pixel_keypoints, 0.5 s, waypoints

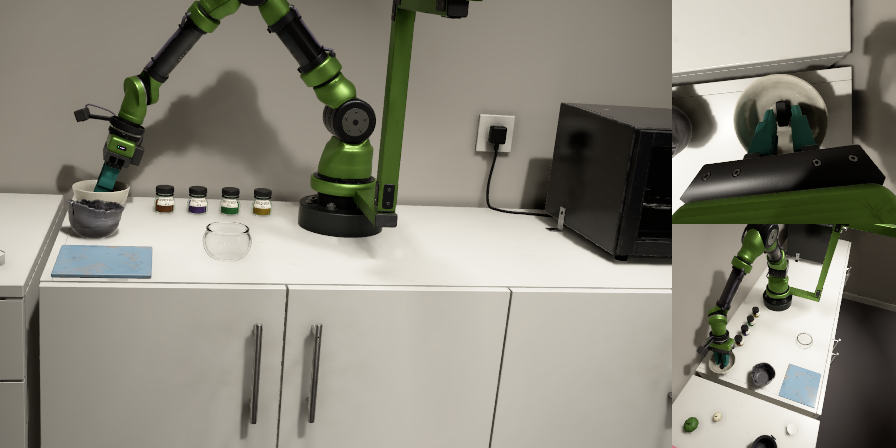R -463 -61 1725, -39 90 16, -26 -28 92, 23. Camera 463, 8 -96 -26

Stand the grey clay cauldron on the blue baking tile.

R293329490272417490271410491
